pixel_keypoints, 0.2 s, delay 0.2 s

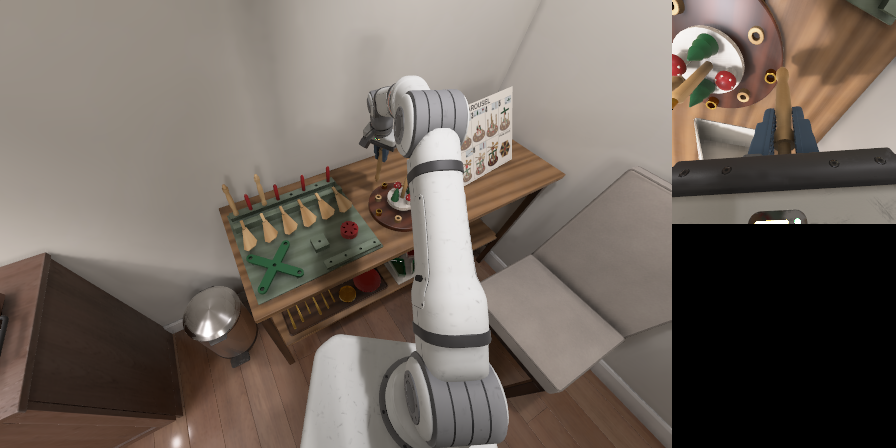R 159 -236 944, 14 45 88, -82 -45 36, 17. Camera 776, 0 -61 -79

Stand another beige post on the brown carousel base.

R572365508573404508566400505
